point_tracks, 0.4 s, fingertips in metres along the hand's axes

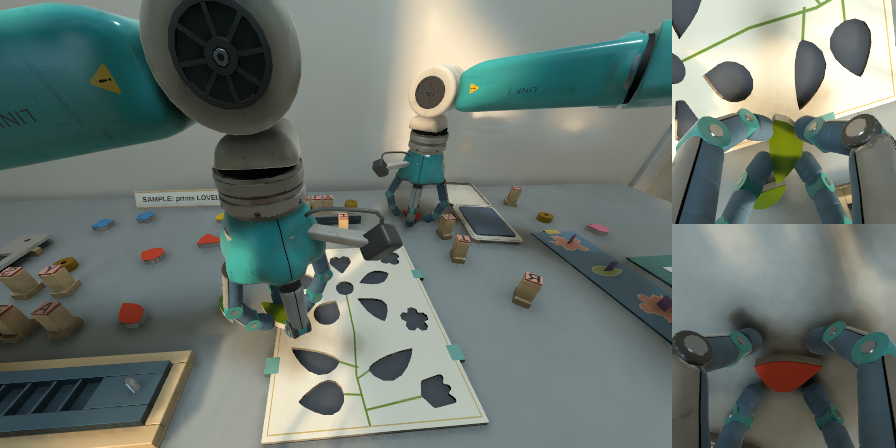R 151 -21 482, 0 83 56, 38 -51 77, 44, tips 0 -29 123, 29 0 123, 0 29 123, -29 0 123. L -51 89 250, 1 84 55, 48 48 -74, 23, tips 0 18 122, 18 0 123, 0 -18 122, -19 0 123. Base. Head -10 33. Camera 259, 0 -84 -55
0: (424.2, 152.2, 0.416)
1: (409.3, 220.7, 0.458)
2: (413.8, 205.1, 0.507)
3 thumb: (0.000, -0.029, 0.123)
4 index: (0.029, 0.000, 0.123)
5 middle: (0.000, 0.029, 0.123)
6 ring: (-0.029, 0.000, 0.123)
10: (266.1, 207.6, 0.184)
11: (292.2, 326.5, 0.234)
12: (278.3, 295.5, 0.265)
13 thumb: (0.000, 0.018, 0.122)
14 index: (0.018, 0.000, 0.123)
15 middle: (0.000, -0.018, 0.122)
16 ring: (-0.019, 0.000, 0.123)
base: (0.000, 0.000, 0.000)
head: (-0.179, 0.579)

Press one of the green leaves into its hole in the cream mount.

0: (424.1, 152.4, 0.416)
1: (409.2, 220.8, 0.458)
2: (413.8, 205.1, 0.507)
10: (312.2, 241.8, 0.164)
11: (326.2, 356.5, 0.219)
12: (313.3, 331.1, 0.240)
13 thumb: (0.000, 0.010, 0.119)
14 index: (0.005, 0.000, 0.116)
15 middle: (0.000, -0.005, 0.116)
16 ring: (-0.004, 0.000, 0.116)
